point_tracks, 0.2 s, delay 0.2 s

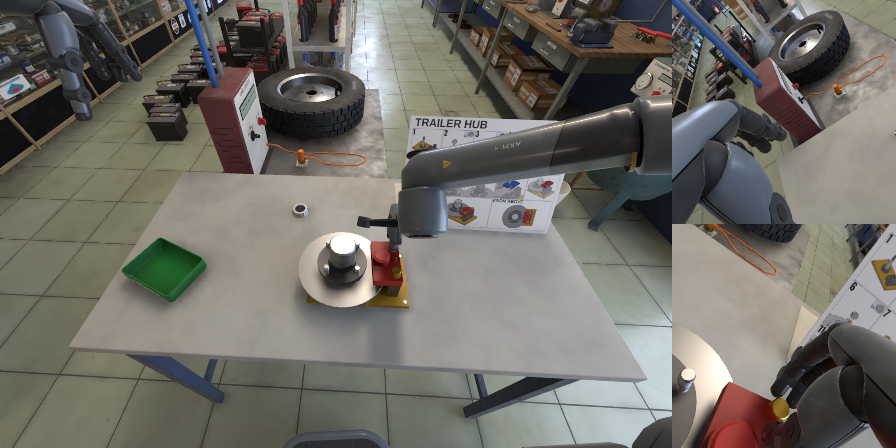R 133 38 645, -2 67 74, 19 -72 66, 22, tips 17 27 123, 25 66 125, 6 66 125, -13 40 62. L -314 -184 380, 0 66 75, 4 75 -66, 96, tips 17 13 122, 29 -106 123, 6 -107 125, -18 -107 121. Head -2 49. Camera 1481, 0 -66 -75
0: (402.8, 201.4, 0.556)
1: (392.0, 246.3, 0.631)
2: (393.0, 232.5, 0.659)
3: (0.017, 0.027, 0.123)
4: (0.025, 0.066, 0.125)
5: (0.006, 0.066, 0.125)
6: (-0.013, 0.040, 0.062)
10: (33.9, -30.0, 0.290)
11: (81.4, 108.3, 0.342)
12: (124.8, 71.3, 0.419)
13: (0.017, 0.013, 0.122)
14: (0.029, -0.106, 0.123)
15: (0.006, -0.107, 0.125)
16: (-0.018, -0.107, 0.121)
head: (-0.038, 0.851)

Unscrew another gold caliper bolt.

0: (402.0, 200.3, 0.557)
1: (384.3, 241.2, 0.640)
2: (399.4, 234.8, 0.653)
4: (0.025, 0.066, 0.124)
6: (-0.013, 0.040, 0.066)
10: (34.0, -29.2, 0.291)
11: (81.4, 108.4, 0.343)
12: (124.6, 71.6, 0.420)
head: (-0.037, 0.850)
